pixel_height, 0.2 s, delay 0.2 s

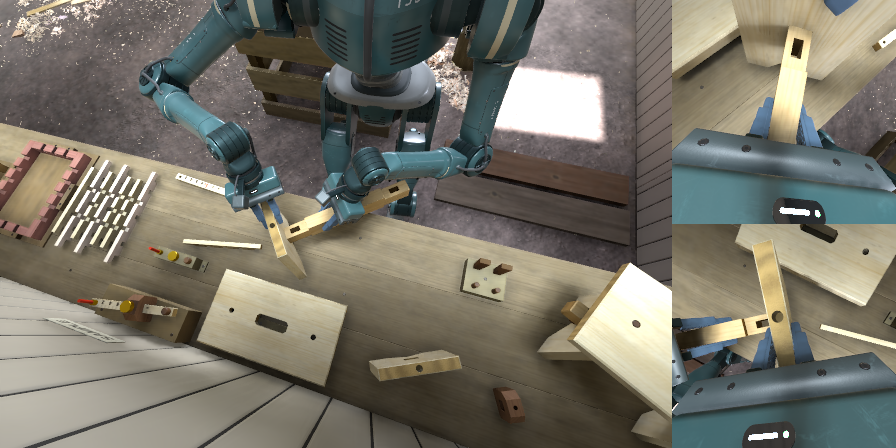R -209 649 250, 16 90 -40, -93 1 -36, 22. L -94 711 271, -54 82 -22, -36 1 93, 30. Base. Camera 826, -9 94 34, 100 9 0

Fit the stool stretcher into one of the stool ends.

R272220168500500500479 L322219117500500500470
